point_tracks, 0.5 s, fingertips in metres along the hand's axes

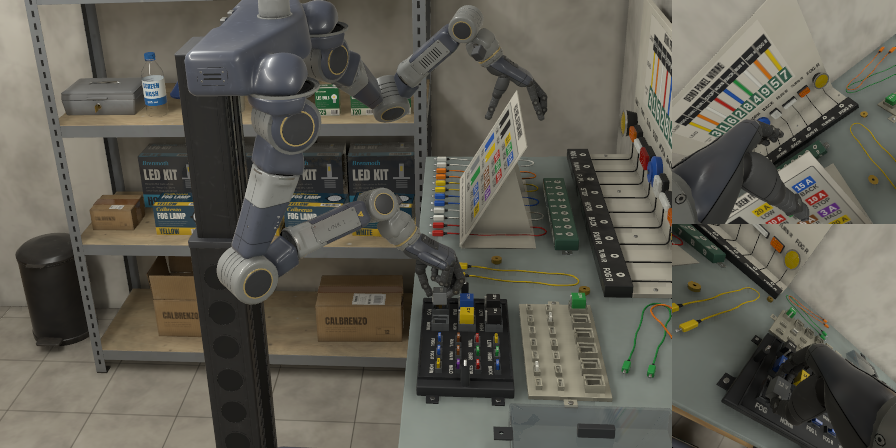R 216 138 1937, 10 90 42, 99 -4 -15, 25, tips 15 26 124, 24 66 126, 6 66 125, -10 42 56, -22 41 51. L 410 -250 2129, 5 90 43, -99 -1 14, 96, tips 15 12 123, 21 -106 124, 4 -106 125, -13 -107 122, -28 -104 102. Base. Camera 1035, -5 -90 -43
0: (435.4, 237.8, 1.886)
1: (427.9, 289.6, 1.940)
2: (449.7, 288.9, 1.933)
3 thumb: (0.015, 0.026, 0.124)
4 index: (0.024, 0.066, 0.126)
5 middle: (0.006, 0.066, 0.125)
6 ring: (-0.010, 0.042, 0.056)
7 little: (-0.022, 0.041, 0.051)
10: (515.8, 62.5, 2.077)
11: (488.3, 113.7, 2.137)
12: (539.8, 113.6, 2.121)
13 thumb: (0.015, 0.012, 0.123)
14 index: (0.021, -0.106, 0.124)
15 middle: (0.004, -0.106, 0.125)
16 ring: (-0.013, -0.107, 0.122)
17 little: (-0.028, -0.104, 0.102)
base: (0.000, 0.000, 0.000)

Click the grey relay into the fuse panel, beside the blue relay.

0: (435.7, 240.7, 1.888)
1: (431.7, 292.3, 1.941)
2: (446.3, 291.9, 1.937)
3 thumb: (0.019, 0.058, 0.112)
4 index: (0.022, 0.048, 0.119)
5 middle: (0.006, 0.053, 0.119)
6 ring: (-0.010, 0.043, 0.056)
7 little: (-0.021, 0.041, 0.051)
10: (515.6, 62.5, 2.077)
11: (488.2, 113.7, 2.137)
12: (539.7, 113.5, 2.121)
